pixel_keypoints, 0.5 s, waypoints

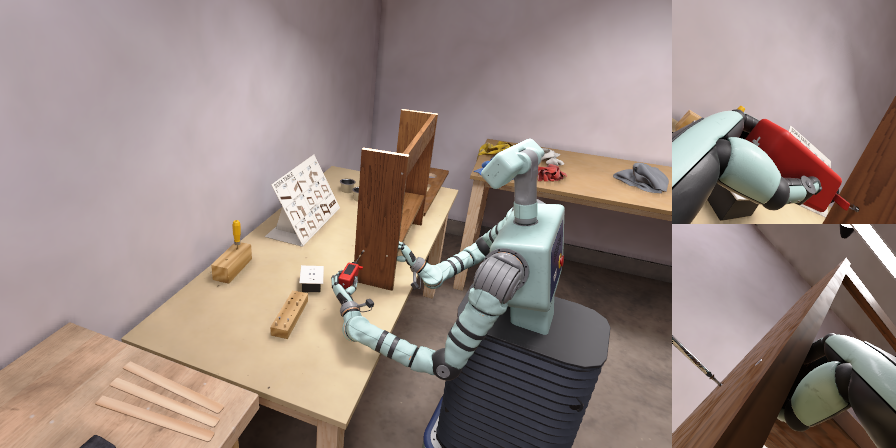R 188 99 1769, -94 -11 33, -5 -89 -45, 12, tips 12 27 104, 18 51 105, 1 52 105. L 41 181 1609, 33 -53 78, 89 46 -6, 35, tips 23 -16 104, 16 -67 106, 3 -61 104. Base. Camera 1787, 4 -88 -47

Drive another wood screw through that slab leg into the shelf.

R580545498549542497549535500t508542472i498470482m503485492 L500609504517579504507571504t494475492i501507500m501508498 B500500500
